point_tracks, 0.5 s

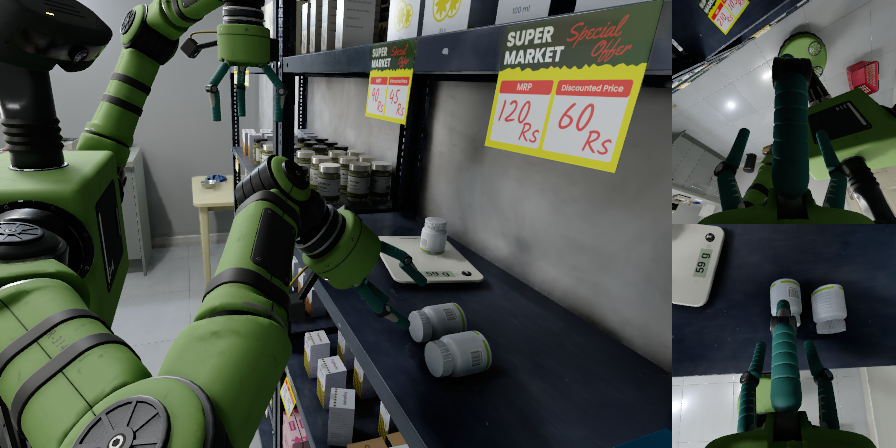R 86 100 549, 67 59 45, 61 -8 -79, 59. L -154 -178 704, -5 94 33, 33 33 -89, 102. Camera 341, 5 -94 -33
0: (339.5, 247.5, 0.494)
1: (378.8, 295.9, 0.580)
2: (422.2, 299.6, 0.517)
10: (243.3, 43.2, 0.664)
11: (250.3, 123.2, 0.650)
12: (240.8, 115.8, 0.758)

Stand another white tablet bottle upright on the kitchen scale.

0: (361.4, 276.7, 0.510)
1: (402.5, 313.8, 0.597)
2: (445.8, 317.7, 0.532)
10: (243.6, 43.3, 0.664)
11: (250.6, 123.3, 0.650)
12: (241.1, 115.9, 0.758)
